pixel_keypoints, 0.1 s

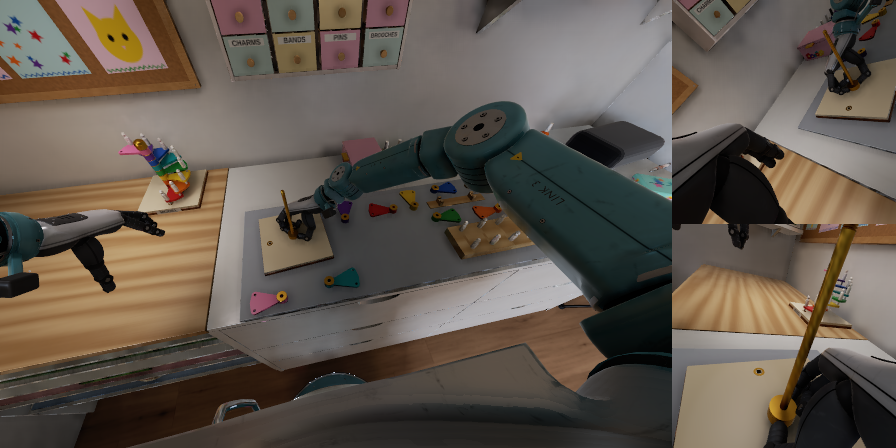R -117 36 628, -23 86 46, -90 -37 24, 12, tips 17 27 105, 18 65 108, 6 44 73. L -371 59 419, 0 62 79, -22 77 -60, 96, tips 15 12 123, 21 -106 124, 4 -106 125. Base. Head -12 52. Camera 538, 0 -62 -79

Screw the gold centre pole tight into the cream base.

R469467483458522498454516500t501506499i501494498m500500497 L241483500 B500500500 E500500
